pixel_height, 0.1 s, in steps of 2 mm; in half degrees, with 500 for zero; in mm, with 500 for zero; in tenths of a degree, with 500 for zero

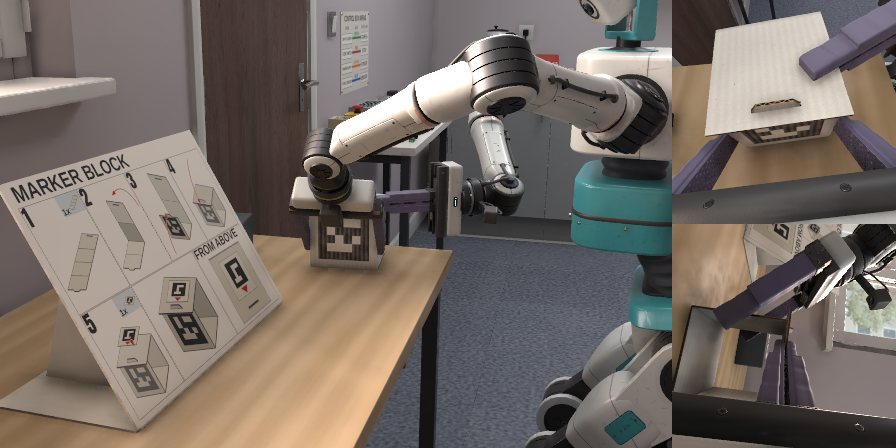R 59 333 1369, -97 1 -24, 0 -100 -2, 2. L 14 399 1347, 12 74 67, 98 1 -19, 119. Base. Camera 1244, 0 26 97, 100 0 0

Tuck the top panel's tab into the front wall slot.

R368204455501501500528 L343243423499500501491
